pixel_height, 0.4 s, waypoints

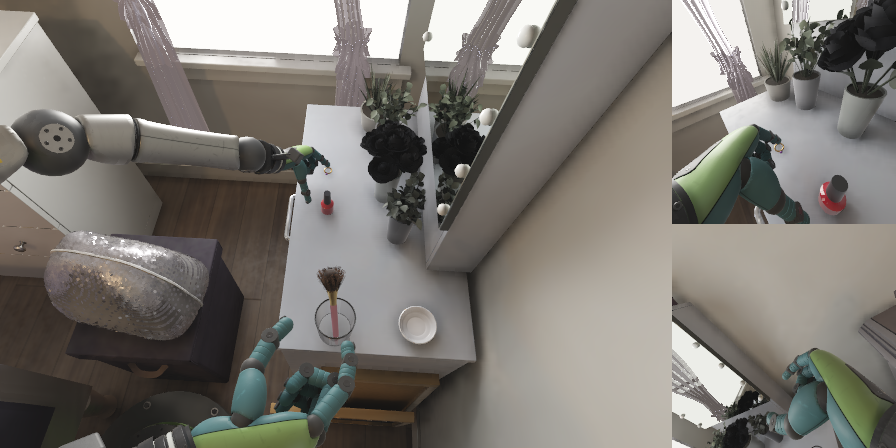R -15 396 89, 33 27 90, 94 1 -35, 34, tips 15 13 124, 15 80 125, 6 44 74, -10 40 66, -21 39 59. L -34 789 572, 44 88 -18, -38 0 -92, 72, tips 15 12 123, 15 -106 124, 6 -44 74, -10 -40 66, -21 -39 59. Camera 824, 1 87 49, 100 -2 0

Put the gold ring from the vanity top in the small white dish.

R314340429t500500500i500500500m500500500r500500500l499500500 L317180026494496492501t500500500i500500500m500500500r500500500l500500500
